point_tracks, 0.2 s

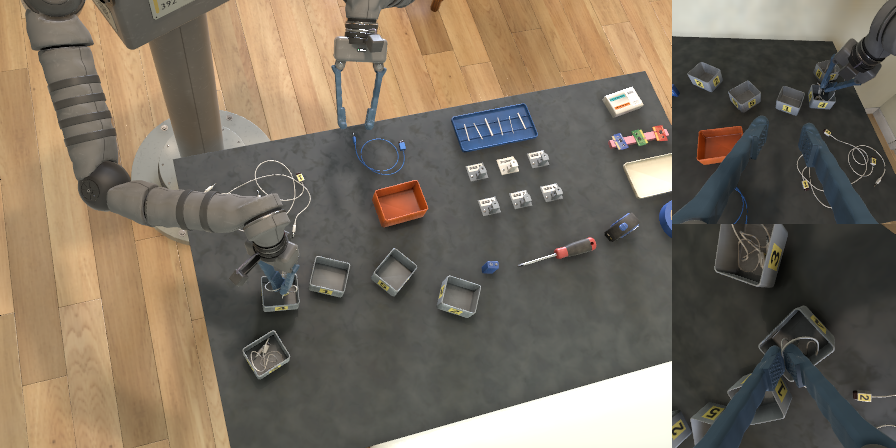R -115 130 1371, 7 57 82, -87 -37 33, 0. L 40 -206 1290, -5 95 30, -99 -2 -10, 36. Camera 2226, 10 -34 -93
0: (272.7, 254.0, 1.273)
1: (285.0, 285.8, 1.368)
2: (277.0, 282.0, 1.374)
10: (358.5, 58.9, 1.253)
11: (340.9, 119.8, 1.287)
12: (368.5, 120.8, 1.293)

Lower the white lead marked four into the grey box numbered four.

0: (273.6, 259.9, 1.302)
1: (286.0, 287.9, 1.400)
2: (276.9, 288.7, 1.401)
10: (358.6, 58.8, 1.253)
11: (340.9, 119.7, 1.287)
12: (368.6, 120.8, 1.293)
